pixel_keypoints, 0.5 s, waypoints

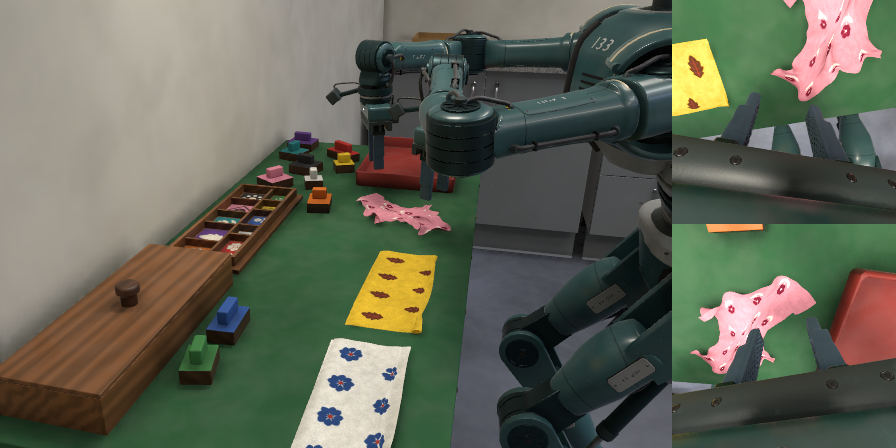R 84 -134 1311, 4 92 39, -11 -39 91, 48. L 179 -65 1150, -4 91 42, 61 -31 73, 51. Base. Camera 490, 0 -92 -40

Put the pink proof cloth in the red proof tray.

R551318512556408516542396508 L596358483607451472577461492
